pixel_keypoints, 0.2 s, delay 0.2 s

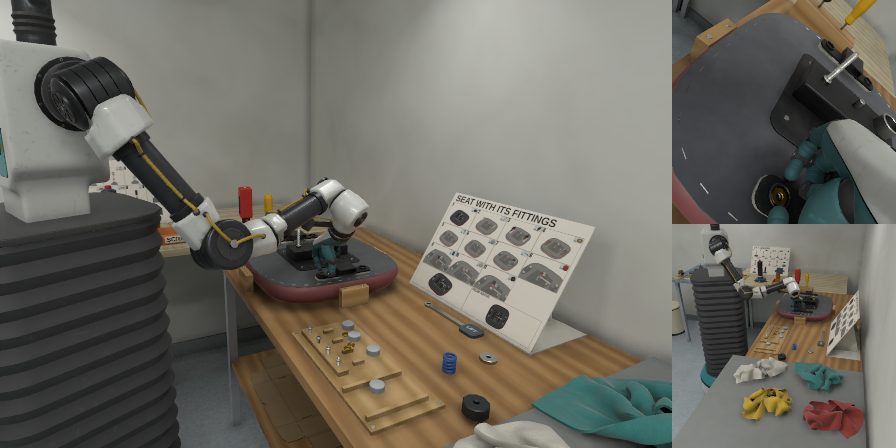R -32 132 1125, -2 97 26, -46 -24 86, 14, tips 18 26 107, 17 67 108, 6 43 72, -10 40 62, -22 39 56. Base. Camera 473, 2 -97 -26

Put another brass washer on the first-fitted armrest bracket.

R493509453495580457490575452t500501500i500500500m500500502r500500503l501500503 B500500500
